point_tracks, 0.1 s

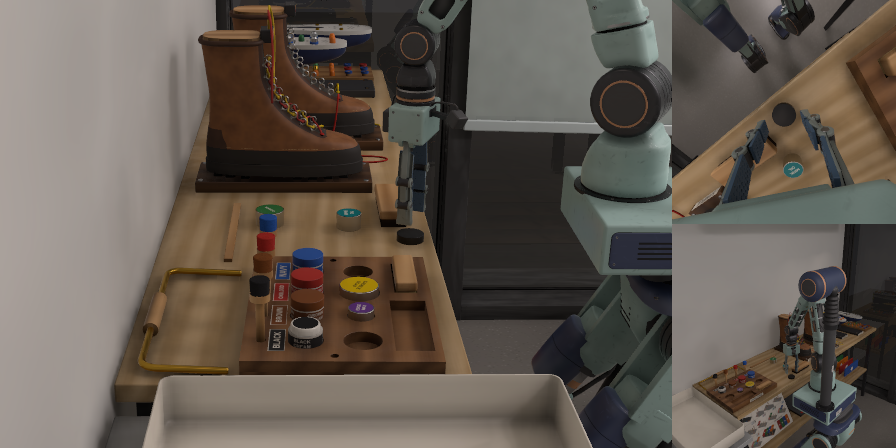R 128 -31 1789, -1 93 37, -38 34 -86, 59. Base. Camera 687, 1 -93 -37
0: (413.0, 136.9, 1.745)
1: (417.7, 197.5, 1.823)
2: (403.0, 212.4, 1.755)
base: (0.000, 0.000, 0.000)

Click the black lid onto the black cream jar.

0: (412.6, 150.6, 1.754)
1: (417.2, 210.3, 1.832)
2: (402.7, 225.6, 1.764)
